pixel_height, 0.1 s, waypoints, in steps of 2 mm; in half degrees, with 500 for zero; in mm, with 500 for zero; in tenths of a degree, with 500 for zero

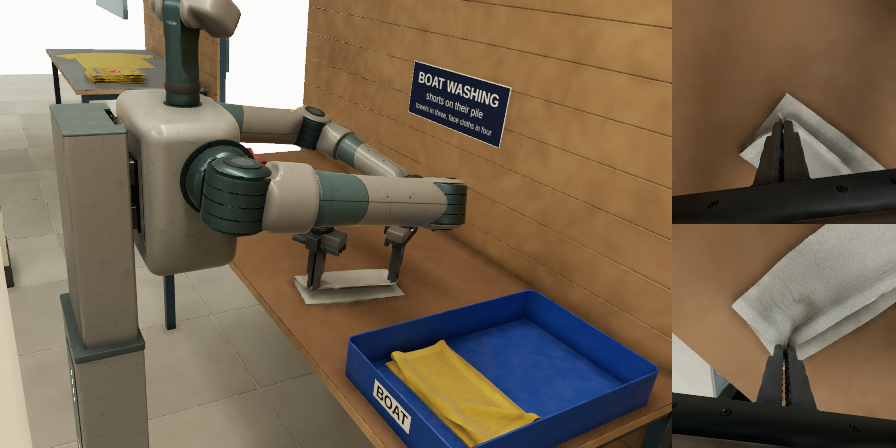R 2 764 1365, -5 99 9, 90 8 -44, 5. L 217 764 1439, -5 99 9, -43 6 -90, 2. Base. Camera 1611, 3 40 92, 100 -8 0

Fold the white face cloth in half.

R313289417500499499498 L394281416500500500499 B500500500
